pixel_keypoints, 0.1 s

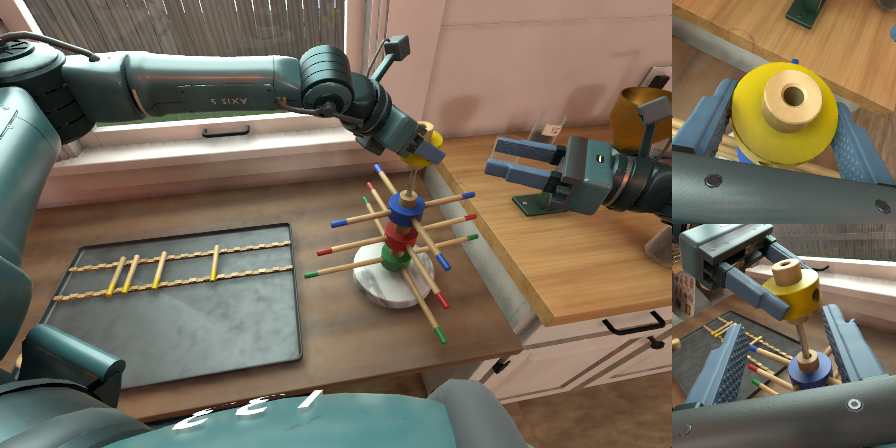R 233 -96 439, -85 -32 42, 53 -60 60, 56. L 138 -130 504, 72 17 67, 44 64 -63, 67. Base. Head 21 45. Camera 619, 0 -71 -71

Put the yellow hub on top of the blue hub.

R764431501 L536351528595410534568377516 B500500500 E499500
